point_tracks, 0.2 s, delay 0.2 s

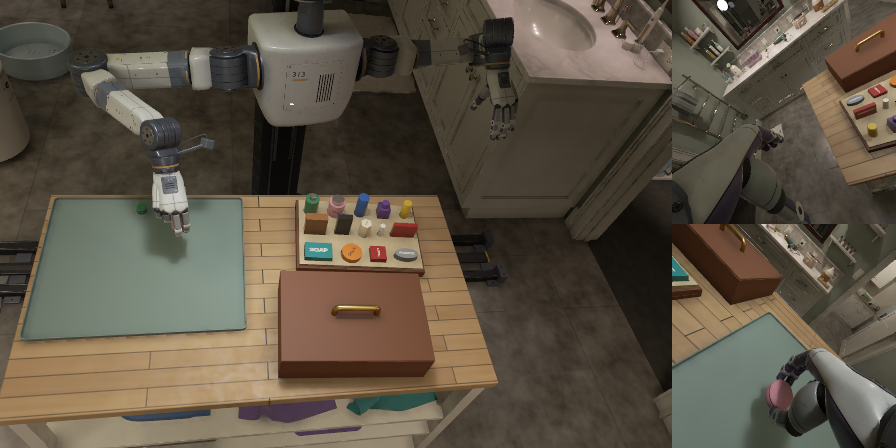R -384 -7 1291, -16 62 77, 30 77 -56, 35, tips 15 22 124, 24 71 125, 6 73 125, -10 43 56, -22 42 50. L 396 -275 1399, -15 61 77, -33 -77 54, 96, tips 15 12 123, 21 -106 124, 4 -106 125, -13 -107 122, -28 -104 102. Base. Camera 1153, 15 -61 -77
0: (175.4, 187.6, 1.198)
1: (177.7, 211.7, 1.306)
2: (180.8, 229.0, 1.275)
3: (0.015, 0.022, 0.124)
4: (0.024, 0.071, 0.125)
5: (0.006, 0.073, 0.125)
6: (-0.010, 0.043, 0.056)
7: (-0.022, 0.042, 0.050)
10: (501.4, 83.1, 1.306)
11: (473.2, 105.9, 1.431)
12: (494.3, 134.7, 1.368)
13: (0.015, 0.012, 0.123)
14: (0.021, -0.106, 0.124)
15: (0.004, -0.106, 0.125)
16: (-0.013, -0.107, 0.122)
17: (-0.028, -0.104, 0.102)
base: (0.000, 0.000, 0.000)

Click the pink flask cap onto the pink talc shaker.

0: (222.2, 182.9, 1.205)
1: (219.9, 209.7, 1.307)
2: (225.9, 221.5, 1.288)
3: (0.016, 0.041, 0.120)
4: (0.023, 0.062, 0.123)
5: (0.006, 0.063, 0.122)
6: (-0.011, 0.043, 0.055)
7: (-0.021, 0.042, 0.051)
10: (501.5, 83.2, 1.306)
11: (473.3, 106.0, 1.431)
12: (494.4, 134.8, 1.368)
